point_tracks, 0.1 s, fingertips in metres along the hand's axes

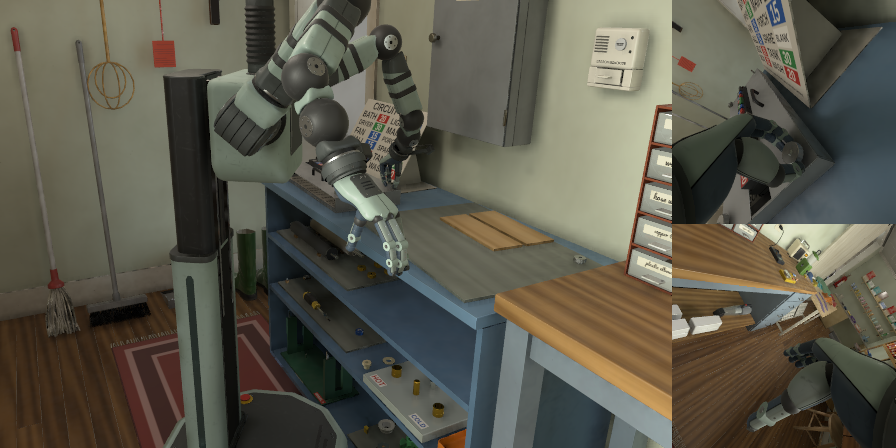R 57 44 830, -1 94 33, 69 25 -68, 81, tips 13 -10 103, 18 89 104, 3 90 105, -11 90 102. L 176 -127 1850, -2 94 33, 47 30 -83, 26, tips 13 -21 104, 20 -59 105, 5 -59 105, -9 -36 47. Base. Camera 566, 1 -94 -33
0: (377.9, 171.9, 0.790)
1: (349.7, 244.1, 0.864)
2: (401.9, 264.3, 0.795)
3 thumb: (0.013, -0.010, 0.103)
4 index: (0.018, 0.089, 0.104)
5 middle: (0.003, 0.090, 0.105)
6 ring: (-0.011, 0.090, 0.102)
10: (392.2, 145.9, 1.810)
11: (394.3, 184.9, 1.831)
12: (386.5, 181.4, 1.869)
13 thumb: (0.013, -0.021, 0.104)
14 index: (0.020, -0.059, 0.105)
15 middle: (0.005, -0.059, 0.105)
16 ring: (-0.009, -0.036, 0.047)
base: (0.000, 0.000, 0.000)

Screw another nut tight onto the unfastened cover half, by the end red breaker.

0: (378.0, 171.8, 0.790)
1: (349.7, 243.9, 0.864)
2: (401.9, 264.1, 0.796)
10: (392.2, 146.1, 1.812)
11: (394.2, 185.0, 1.834)
12: (386.6, 181.6, 1.871)
13 thumb: (0.013, -0.022, 0.104)
16 ring: (-0.009, -0.036, 0.046)
